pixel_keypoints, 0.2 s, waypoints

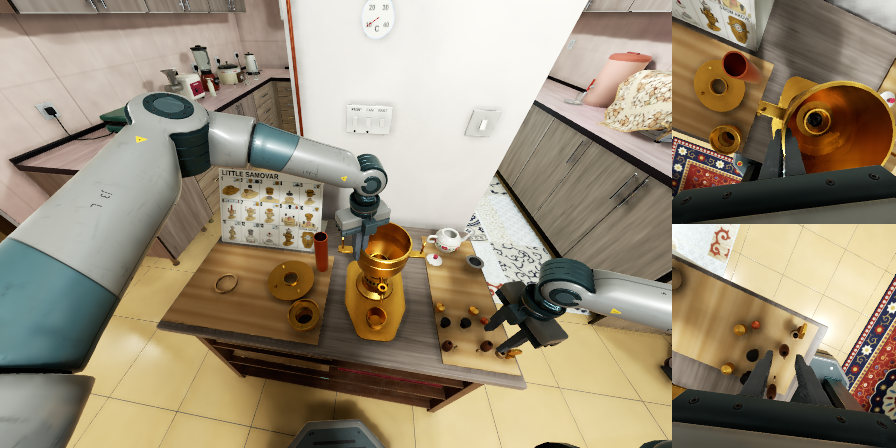R 420 297 593, 0 73 68, 13 68 -73, 41. L 64 87 650, 0 73 68, 93 -25 28, 4. Camera 1511, 0 -73 -68

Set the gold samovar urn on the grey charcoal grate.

R684636499 L524500501524544500520547504
